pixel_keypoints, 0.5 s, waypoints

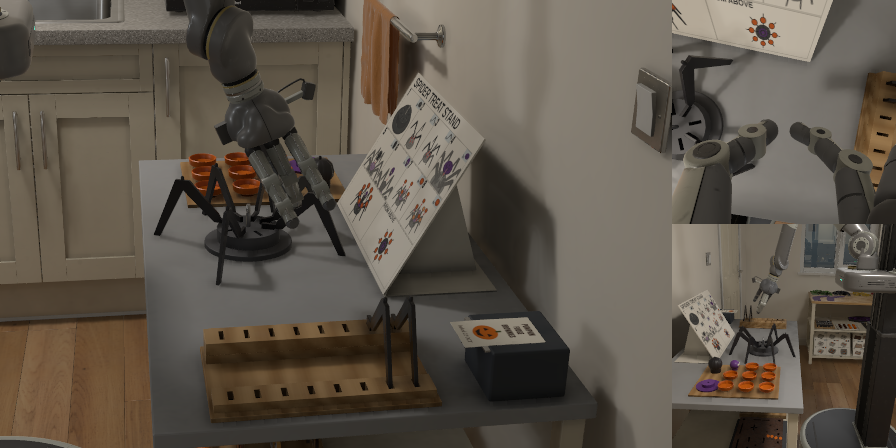R -73 -50 1762, 35 83 44, 32 34 -89, 12, tips 0 -19 176, 30 125 157, 0 17 178, -30 124 157. Base. Camera 781, 3 -93 -37

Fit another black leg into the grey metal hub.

R465373452496482436486493433t500500500i500499500m500499500r500499501 B500500500
